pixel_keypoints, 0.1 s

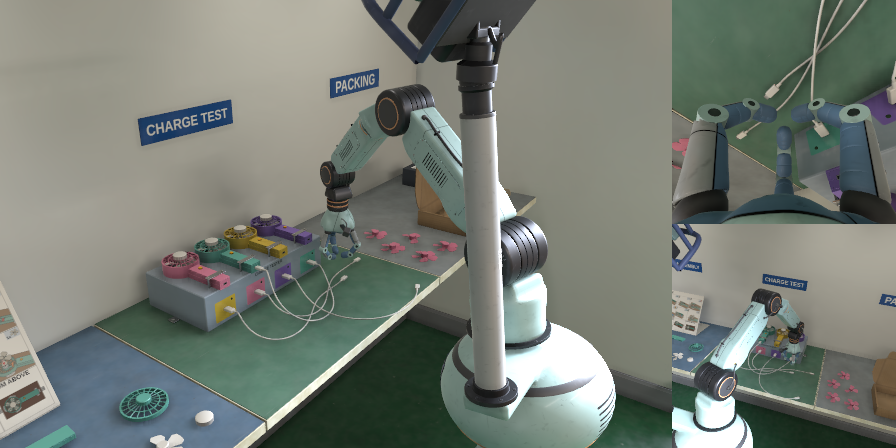R 4 94 1649, 0 92 39, -97 -10 23, 19, tips 0 -17 133, 15 9 133, -15 9 132. Base. Camera 796, -1 -92 -38

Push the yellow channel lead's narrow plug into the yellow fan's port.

R501504503508562501492559503t500500500i500500500m500500500
